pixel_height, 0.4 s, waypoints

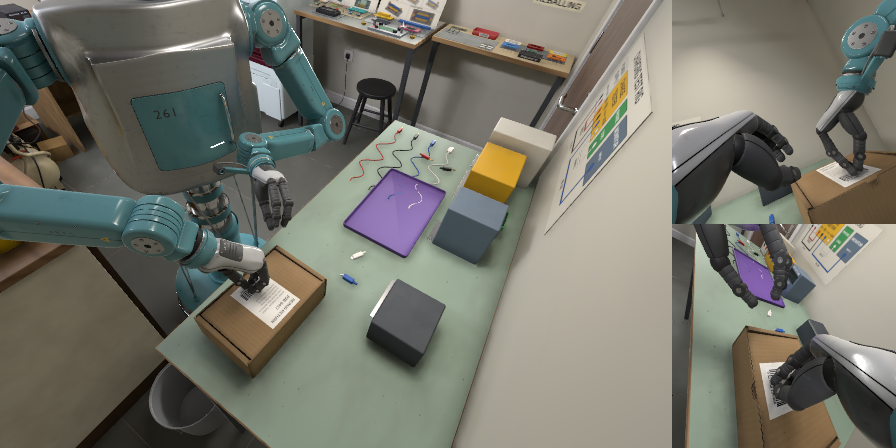R -132 554 329, 0 100 0, 99 0 14, 0, tips 13 41 122, 23 51 125, 2 52 126. L -92 500 444, 18 56 -81, -54 74 39, 20, tips 15 -29 124, 22 -64 125, 4 -64 125. Base. Camera 644, 5 74 67, 100 -7 0

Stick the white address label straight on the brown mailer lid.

R234284133500500500533t501481502i500520501m500518500 L274221144500500500509t500505500i500495500m500495500 B500500500
